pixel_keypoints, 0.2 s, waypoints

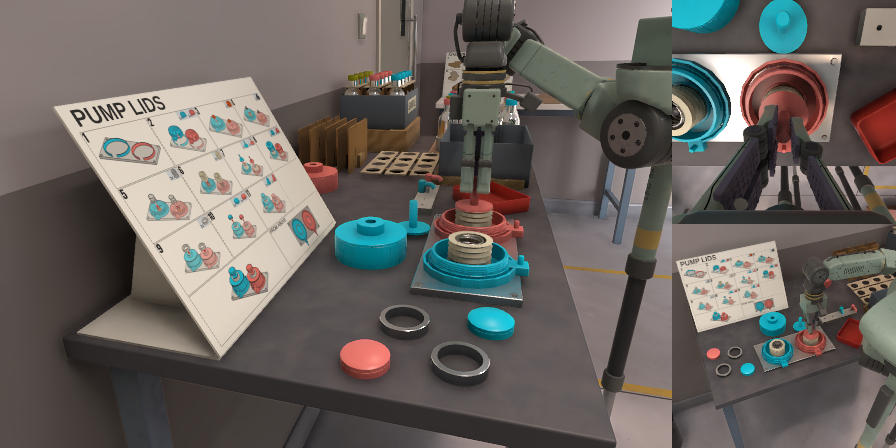R 228 -70 782, 2 94 35, 30 -34 89, 12. Base. Camera 315, -2 -94 -35

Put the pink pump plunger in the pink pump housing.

R643322500637440492638430508 B500500500
